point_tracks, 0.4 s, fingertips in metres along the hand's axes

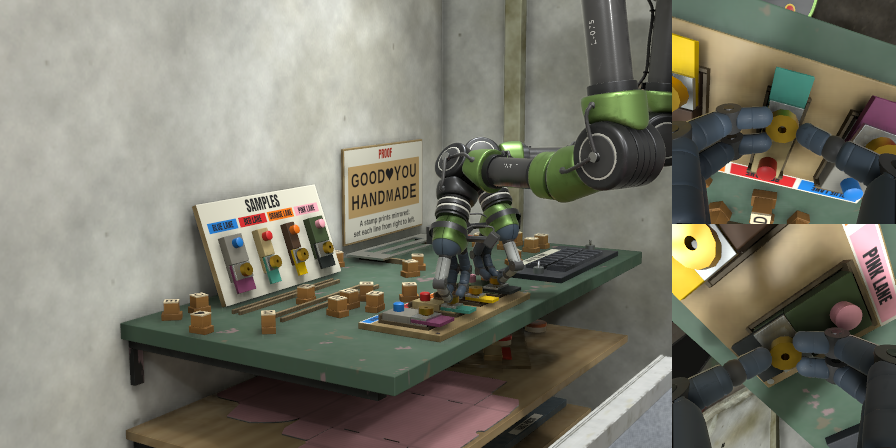R 306 112 1833, -1 98 20, -45 -19 88, 17, tips 0 -18 128, 12 15 129, -12 17 130. L 202 135 1687, 3 98 20, -41 20 -89, 18, tips 0 18 128, 12 -17 130, -12 -17 130. Base. Camera 435, -1 -99 -16
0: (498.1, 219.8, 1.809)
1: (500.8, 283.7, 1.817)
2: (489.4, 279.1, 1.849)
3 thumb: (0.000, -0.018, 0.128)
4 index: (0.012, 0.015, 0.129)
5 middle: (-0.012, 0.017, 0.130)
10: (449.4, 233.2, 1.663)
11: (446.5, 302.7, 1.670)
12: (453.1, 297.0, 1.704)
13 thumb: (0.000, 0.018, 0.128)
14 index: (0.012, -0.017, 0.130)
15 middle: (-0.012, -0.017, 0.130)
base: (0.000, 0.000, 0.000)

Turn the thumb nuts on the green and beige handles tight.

0: (494.5, 221.0, 1.810)
1: (492.8, 283.8, 1.825)
2: (497.7, 281.1, 1.843)
3 thumb: (0.000, -0.011, 0.125)
4 index: (0.012, 0.011, 0.128)
5 middle: (-0.012, 0.012, 0.128)
10: (446.9, 233.9, 1.668)
11: (443.5, 301.5, 1.687)
12: (456.3, 300.4, 1.689)
13 thumb: (0.000, 0.013, 0.126)
14 index: (0.012, -0.013, 0.129)
15 middle: (-0.012, -0.013, 0.129)
